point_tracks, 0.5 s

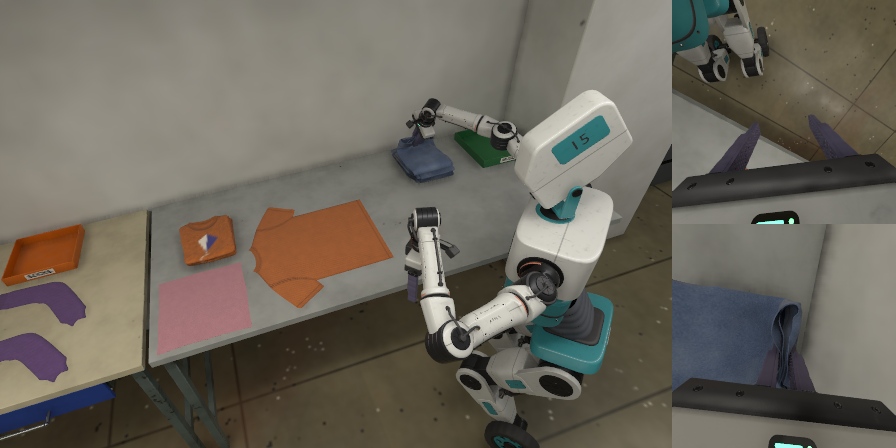R 358 -375 1906, -8 33 94, -30 -91 29, 16. L 245 180 1226, 7 74 67, -54 59 -60, 90. Base. Camera 1936, -8 -74 -67
0: (421.0, 126.3, 1.793)
1: (415.1, 144.0, 1.901)
2: (412.3, 137.2, 1.912)
10: (421.3, 256.3, 1.146)
11: (410.5, 297.7, 1.193)
12: (426.2, 272.0, 1.259)
base: (0.000, 0.000, 0.000)

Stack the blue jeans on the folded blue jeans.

0: (421.2, 127.6, 1.800)
1: (414.4, 143.9, 1.910)
2: (412.3, 138.5, 1.917)
10: (421.3, 256.3, 1.146)
11: (410.6, 297.6, 1.193)
12: (426.3, 272.0, 1.259)
